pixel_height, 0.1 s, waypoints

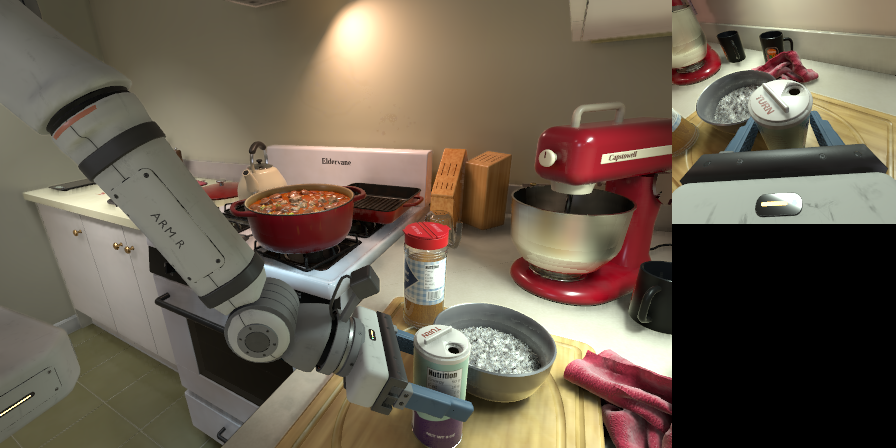R 111 320 324, 90 43 1, 1 0 -100, 74. Camera 418, -2 35 94, 100 6 0

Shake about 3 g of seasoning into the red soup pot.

R446378097500499501494
